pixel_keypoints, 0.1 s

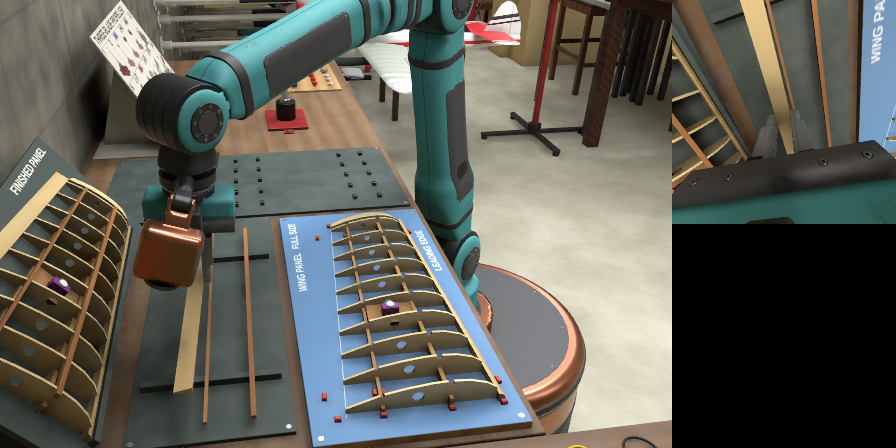R -189 65 849, -4 87 49, 99 -3 13, 19. Camera 538, 0 -87 -49

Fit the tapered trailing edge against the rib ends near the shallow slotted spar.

R403448507396566507411567504
